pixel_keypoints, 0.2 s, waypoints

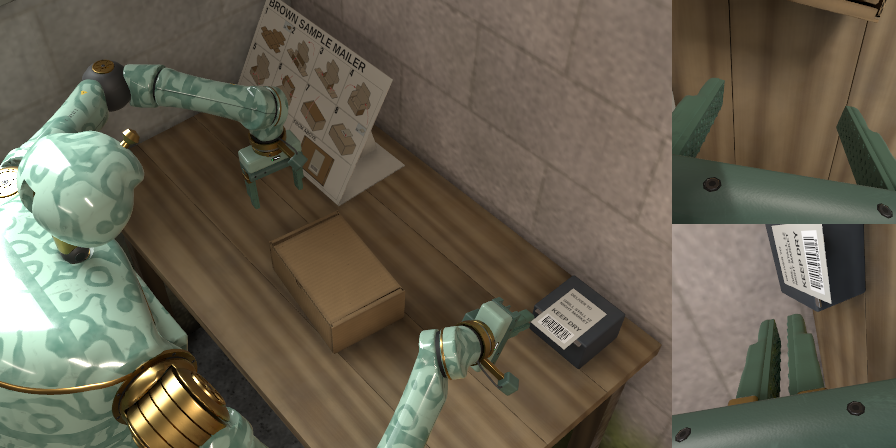R 313 161 1367, 73 -16 67, -28 81 51, 8. L -116 -63 1607, 7 69 72, -86 41 -30, 84. Base. Camera 1283, -4 -67 -74

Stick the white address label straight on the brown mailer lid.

R641670500689631499680653501 L456393486443483485490447483 B500500500
